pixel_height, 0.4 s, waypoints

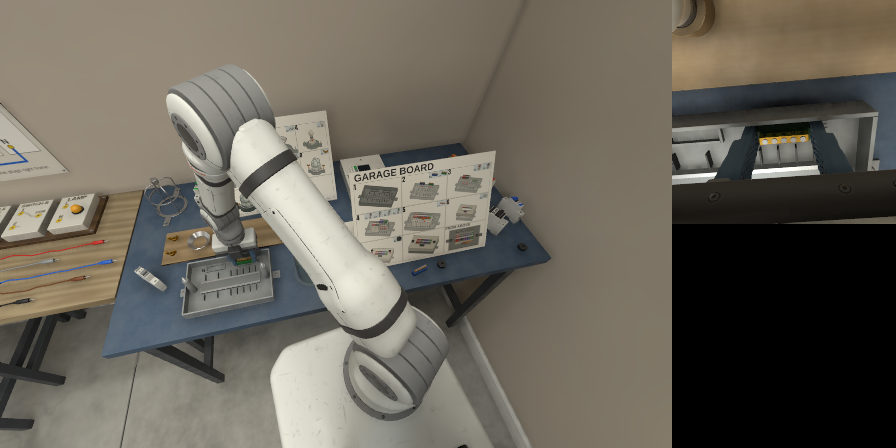R -276 735 424, 0 100 0, 98 0 22, 47. Base. Head -19 53. Camera 758, 0 80 60, 100 0 0

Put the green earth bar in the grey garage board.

R244258022500500500515
